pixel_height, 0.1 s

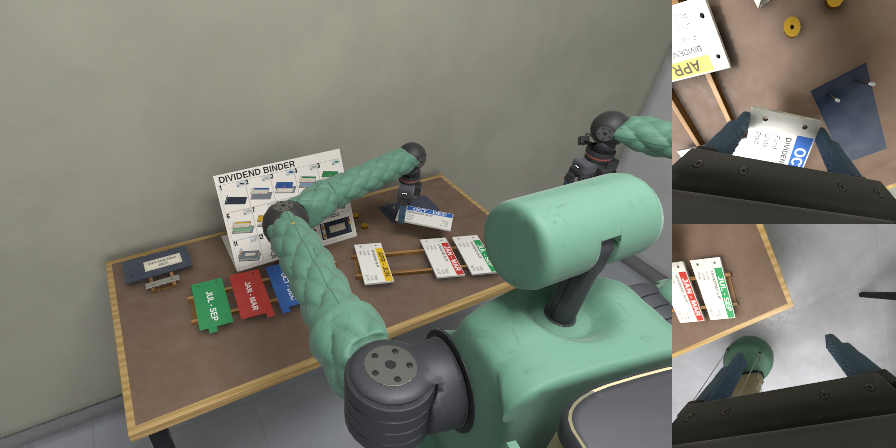R 698 708 1050, 0 100 0, 96 0 28, 110. L 249 903 1237, 0 100 0, 30 0 96, 90. Base. Camera 996, 1 61 79, 100 -2 0

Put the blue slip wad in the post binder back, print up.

R580196288 L403205092500459500494 B500500500
